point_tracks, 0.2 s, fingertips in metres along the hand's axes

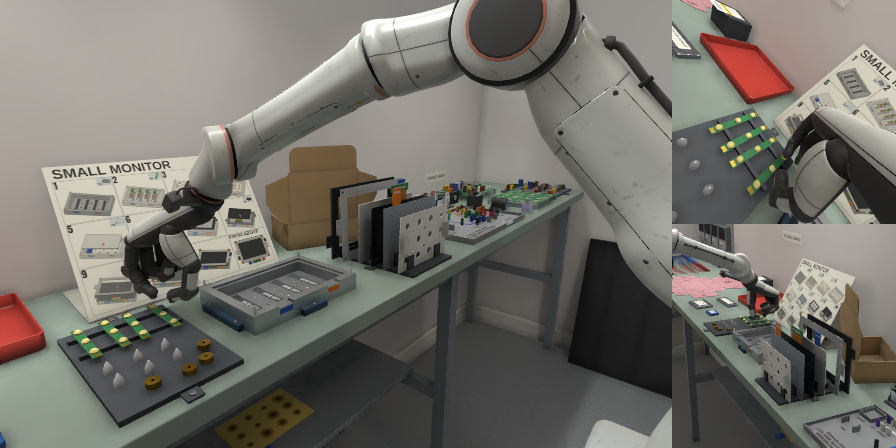R -300 133 696, -1 97 26, -94 -10 32, 10, tips 24 44 155, 25 89 156, 9 62 105, -14 57 94, -30 55 85. Base. Camera 339, -2 -97 -25
0: (156.6, 233.1, 0.664)
1: (170.7, 300.2, 0.691)
2: (156.6, 297.4, 0.700)
3 thumb: (0.024, 0.044, 0.155)
4 index: (0.025, 0.089, 0.156)
5 middle: (0.009, 0.062, 0.105)
6 ring: (-0.014, 0.057, 0.094)
7 little: (-0.030, 0.055, 0.085)
base: (0.000, 0.000, 0.000)

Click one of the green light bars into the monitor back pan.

0: (157.6, 243.7, 0.666)
1: (171.0, 310.4, 0.692)
2: (156.8, 307.4, 0.702)
4 index: (0.024, 0.090, 0.157)
